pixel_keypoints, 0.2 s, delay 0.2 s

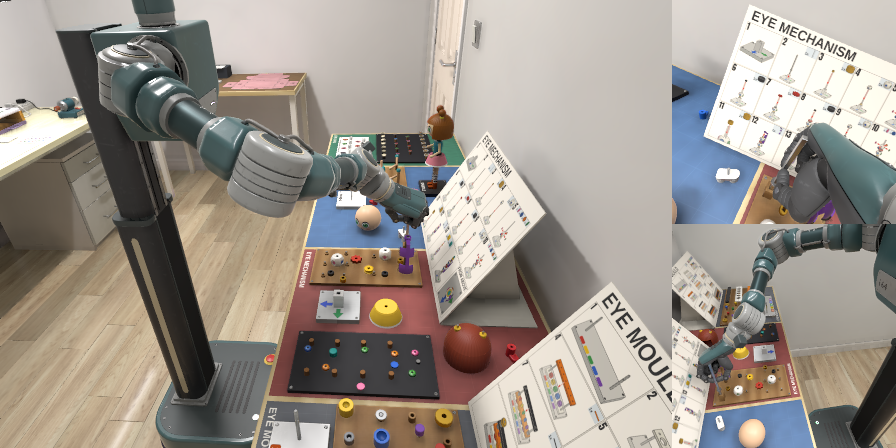R 176 -4 1001, 14 65 75, 99 -5 -15, 0, tips 18 36 106, 19 53 108, 6 43 65, -9 40 57, -21 40 52. Base. Camera 615, -4 -85 -52

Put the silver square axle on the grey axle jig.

R558427427557477444565476444t501506497i501494497m500501498r499501499l500501499 B500500500
